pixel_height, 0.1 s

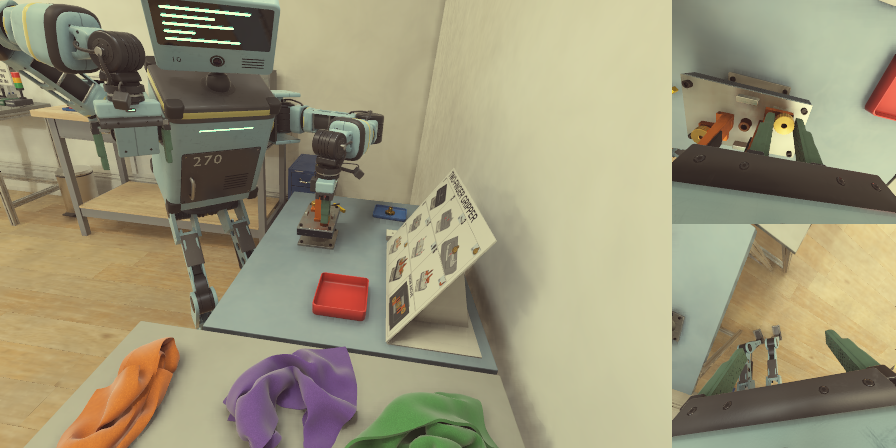R -408 238 727, 0 100 0, -80 0 -60, 110. L -2 427 902, 0 100 0, -11 0 -99, 27. Base. Camera 531, 3 45 89, 100 -7 0

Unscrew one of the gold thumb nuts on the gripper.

R137159293 L324216104500533500514 B500500500
